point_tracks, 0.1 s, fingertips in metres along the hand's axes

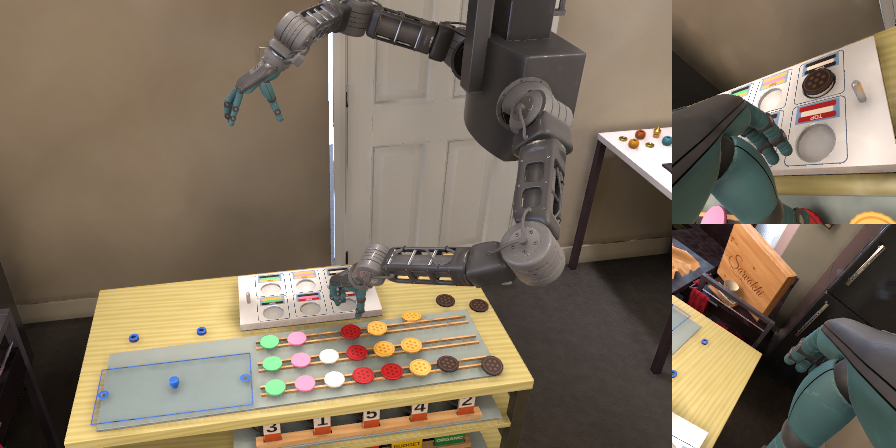R -193 -253 1524, 1 84 54, -99 9 -13, 96, tips 15 -12 123, 21 106 124, 4 106 125, -13 107 122. L 33 207 1588, 0 85 53, 62 42 -66, 54, tips 15 -12 124, 24 -81 125, 6 -81 125, -10 -40 66. Base. Camera 1095, -1 -84 -54
0: (250.5, 68.9, 1.460)
1: (278.6, 115.9, 1.532)
2: (230.1, 119.3, 1.517)
3 thumb: (0.015, -0.012, 0.123)
4 index: (0.021, 0.106, 0.124)
5 middle: (0.004, 0.106, 0.125)
6 ring: (-0.013, 0.107, 0.122)
10: (348.8, 266.7, 1.524)
11: (357.7, 313.2, 1.563)
12: (338.9, 298.4, 1.612)
13 thumb: (0.015, -0.012, 0.124)
14 index: (0.024, -0.081, 0.125)
15 middle: (0.006, -0.081, 0.125)
16 ring: (-0.010, -0.040, 0.066)
base: (0.000, 0.000, 0.000)

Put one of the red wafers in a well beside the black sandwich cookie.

0: (250.5, 68.9, 1.460)
1: (278.6, 115.8, 1.532)
2: (230.0, 119.3, 1.517)
10: (350.5, 276.7, 1.500)
11: (359.5, 323.6, 1.539)
12: (340.4, 308.4, 1.588)
